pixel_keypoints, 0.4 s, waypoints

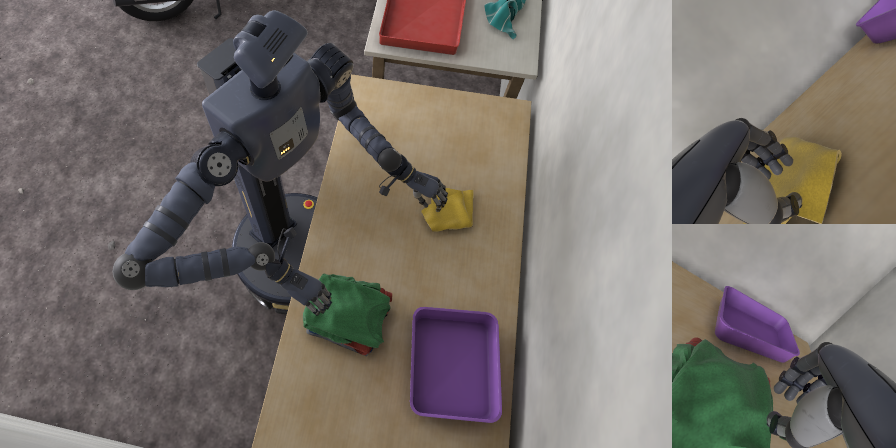R -44 209 1475, 29 56 78, 83 26 -50, 20, tips 15 29 124, 21 65 126, 4 65 125, -13 64 121, -27 66 109. L 317 -59 1754, 35 56 75, -82 -20 53, 29, tips 14 -25 124, 22 -69 126, 4 -67 125, -12 -67 122, -28 -71 109. Base. Camera 2382, -2 -45 -89

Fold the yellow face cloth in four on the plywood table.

R469579500478608499488613501t500499500i500500500m500500500r500500500l500500500 L588442500585472504602477503t501500500i499500499m500498500r500498500l501498500 B500500500
